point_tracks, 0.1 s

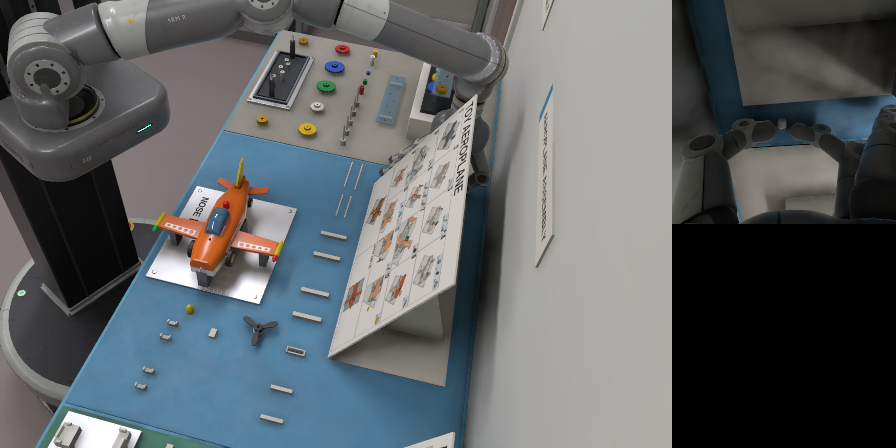R 225 -80 1269, -12 76 64, -94 -30 18, 17, tips 0 -22 157, 30 122 159, 0 18 159, -30 118 163. Base. Camera 887, 7 -66 -75
0: (457.7, 135.2, 1.192)
1: (451.9, 187.0, 1.265)
2: (434.6, 181.8, 1.272)
3: (0.000, -0.022, 0.157)
4: (0.030, 0.122, 0.159)
5: (0.000, 0.018, 0.159)
6: (-0.030, 0.118, 0.163)
base: (0.000, 0.000, 0.000)

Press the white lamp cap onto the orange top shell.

0: (457.4, 135.9, 1.191)
1: (452.3, 188.0, 1.264)
2: (433.5, 182.2, 1.271)
3: (0.000, -0.023, 0.157)
4: (0.030, 0.125, 0.156)
5: (0.000, 0.021, 0.160)
6: (-0.030, 0.123, 0.159)
